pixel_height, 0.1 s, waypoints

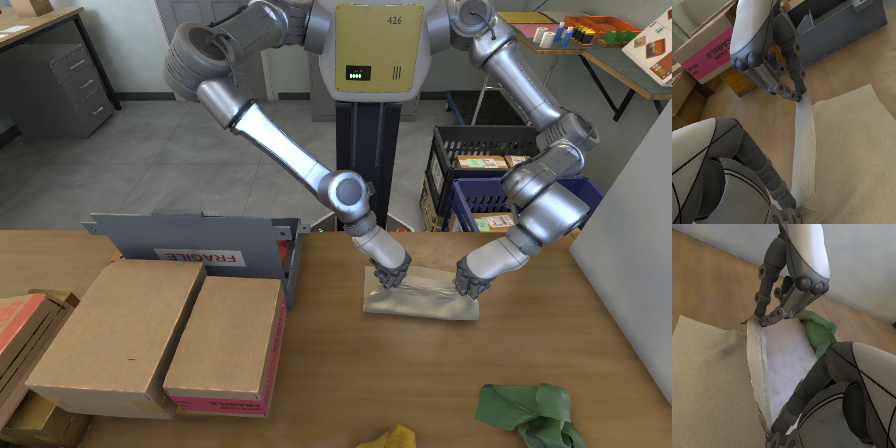R 104 604 453, 0 100 0, 79 0 -61, 0, tips 17 43 133, 18 58 135, 7 48 68, -11 47 60. L 272 607 430, -1 100 0, 94 1 33, 0, tips 17 -43 133, 18 -59 135, 7 -48 68, -11 -47 60. Base. Camera 682, -1 69 72, 100 1 0

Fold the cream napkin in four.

R386277069500500500500t501511496i502490496m500500500r500500500 L464286066500499500500t501490497i502511496m500500500r499501501 B500500500
